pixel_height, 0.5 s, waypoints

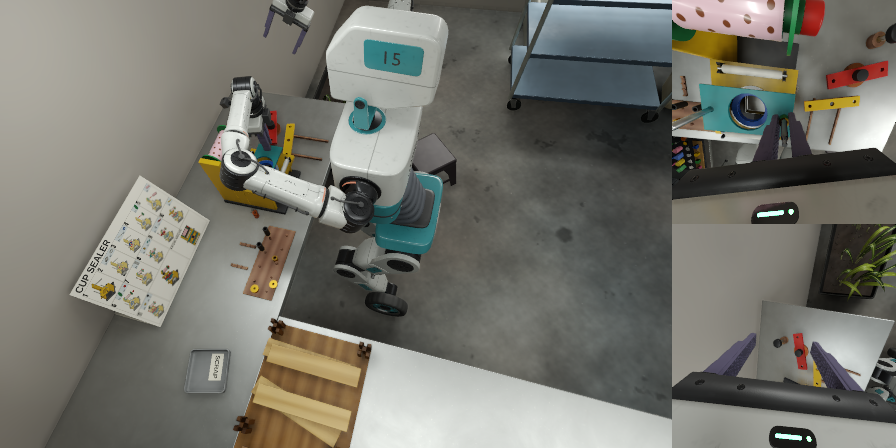R -279 883 1197, -48 87 14, 83 50 -24, 102. L -336 1023 850, 0 100 1, 0 -1 100, 17. Base. Camera 1209, -8 89 46, 100 9 0

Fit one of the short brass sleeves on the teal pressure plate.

R280040327 L267145176500500500483 B500500500
